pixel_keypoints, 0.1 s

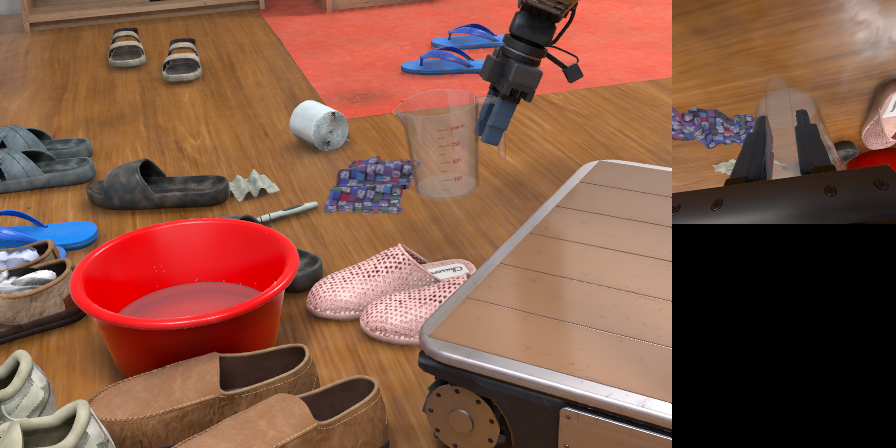R 238 -143 1489, -33 88 34, 18 41 -89, 26. Camera 657, -5 -90 -42

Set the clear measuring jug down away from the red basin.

R688291512651389504654396519
